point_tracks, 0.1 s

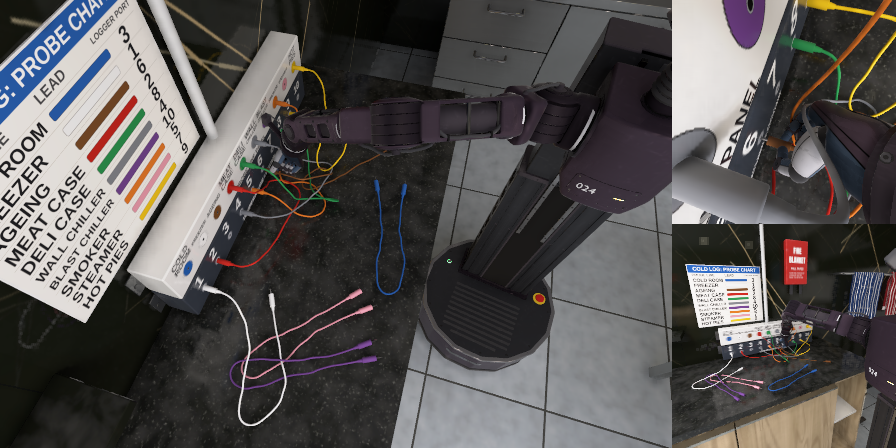R -165 -131 1061, -61 68 40, 30 -27 92, 1, tips 12 29 91, 15 47 92, 5 38 52, -9 36 47, -18 35 42. Base. Camera 903, -3 -50 -87
0: (298.1, 137.6, 1.013)
1: (269.7, 173.5, 1.051)
2: (273.2, 172.2, 1.071)
3: (0.012, 0.029, 0.091)
4: (0.015, 0.047, 0.092)
5: (0.005, 0.038, 0.052)
6: (-0.009, 0.036, 0.047)
7: (-0.018, 0.035, 0.042)
base: (0.000, 0.000, 0.000)

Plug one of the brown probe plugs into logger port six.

0: (297.7, 138.2, 1.013)
1: (268.4, 173.0, 1.052)
2: (271.8, 171.8, 1.071)
3: (0.017, 0.051, 0.077)
4: (0.020, 0.027, 0.076)
5: (0.005, 0.038, 0.053)
6: (-0.009, 0.037, 0.046)
7: (-0.018, 0.035, 0.043)
